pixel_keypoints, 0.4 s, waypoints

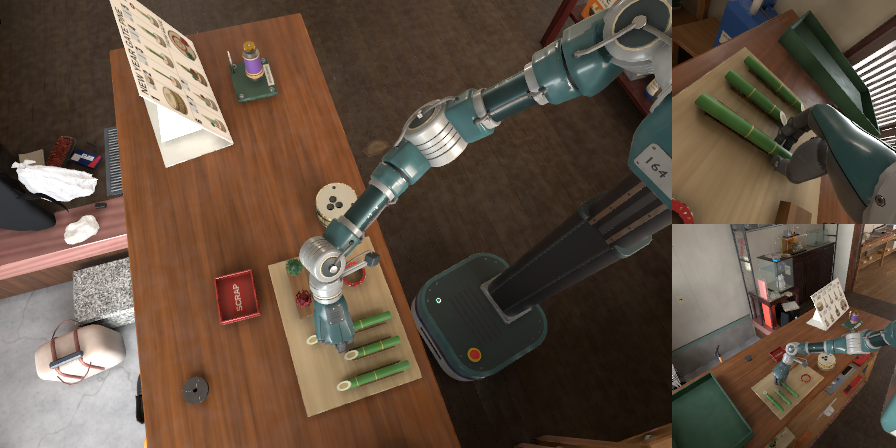R 4 240 929, -9 45 89, 31 86 -40, 13, tips 15 32 124, 24 60 125, 6 60 125, -10 40 59, -21 39 54. Base. Camera 968, 1 -41 -91

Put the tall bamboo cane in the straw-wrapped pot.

R512623479499642475503655479t502514496i499492497m500494497r499502497l500501498
